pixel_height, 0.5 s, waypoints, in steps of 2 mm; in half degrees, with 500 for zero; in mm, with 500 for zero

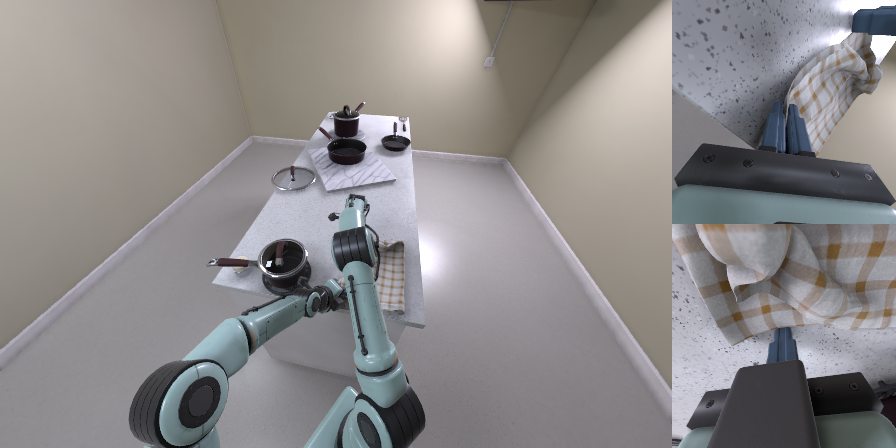R 61 709 605, -4 100 1, -20 0 -98, 0. L 23 701 392, 46 71 53, 57 -69 44, 7. Camera 1623, 0 69 72, 100 0 0

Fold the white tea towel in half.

R352245459500500500501 L342292459500500500499
